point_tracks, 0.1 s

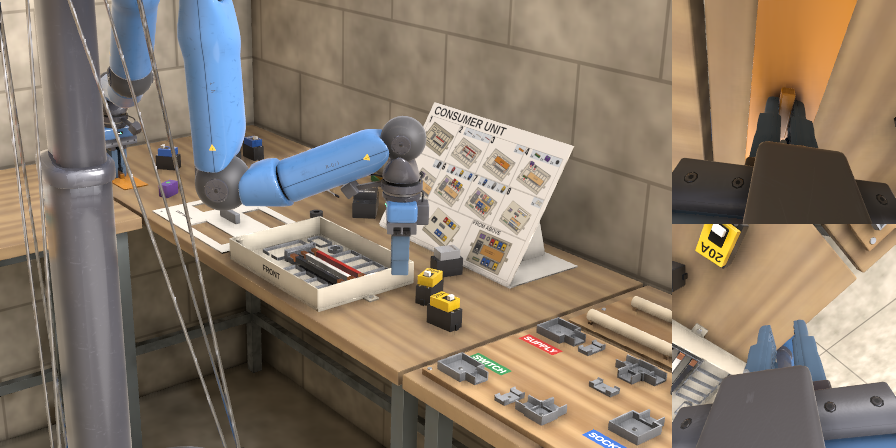R 109 69 1833, -1 93 36, -2 36 -93, 20. L -555 -133 2729, 0 94 35, 80 -21 56, 11. Base. Camera 850, 0 -94 -35
0: (400.5, 197.4, 1.791)
1: (398.1, 259.0, 1.852)
2: (399.0, 268.1, 1.814)
10: (113.7, 125.1, 2.686)
11: (122.6, 169.6, 2.737)
12: (111.5, 171.8, 2.720)
base: (0.000, 0.000, 0.000)

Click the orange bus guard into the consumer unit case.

10: (113.7, 124.1, 2.686)
11: (120.6, 169.0, 2.734)
12: (113.4, 170.4, 2.722)
